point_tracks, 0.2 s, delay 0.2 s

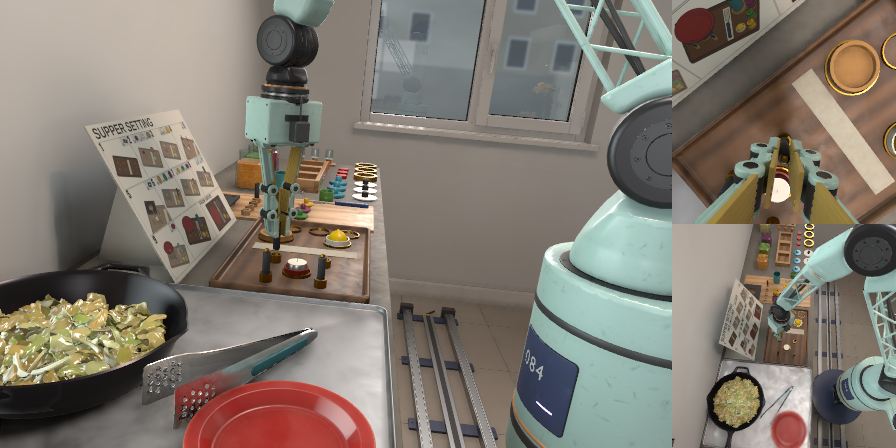R -114 0 1014, -9 96 28, 76 -12 64, 12. Base. Camera 385, 9 -96 -28
0: (280.2, 162.6, 0.980)
1: (269.9, 224.0, 1.003)
2: (283.5, 222.0, 1.024)
base: (0.000, 0.000, 0.000)

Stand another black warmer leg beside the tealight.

0: (279.7, 171.2, 0.984)
1: (270.2, 232.0, 1.008)
2: (282.1, 230.1, 1.027)
